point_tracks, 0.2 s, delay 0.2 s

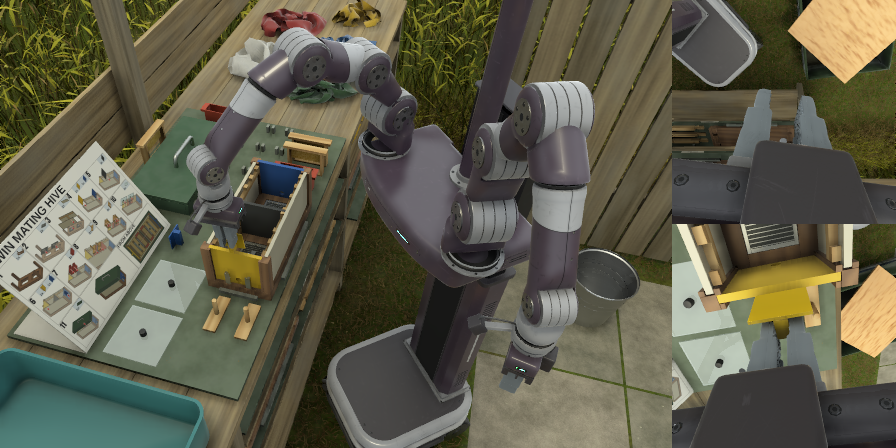R -241 35 1224, 3 66 75, 97 16 -19, 11. L 310 271 968, -2 69 73, -44 64 -62, 24. Base. Camera 1151, 3 -68 -73
0: (216.8, 201.4, 1.135)
1: (220.8, 237.5, 1.227)
2: (233.7, 239.8, 1.222)
10: (529.0, 340.2, 0.880)
11: (507.0, 386.6, 0.954)
12: (513.0, 366.2, 0.981)
base: (0.000, 0.000, 0.000)

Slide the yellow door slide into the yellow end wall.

0: (218.5, 232.2, 1.183)
1: (224.0, 265.4, 1.274)
2: (232.0, 267.1, 1.270)
10: (528.9, 340.0, 0.881)
11: (506.9, 386.4, 0.954)
12: (512.9, 366.0, 0.981)
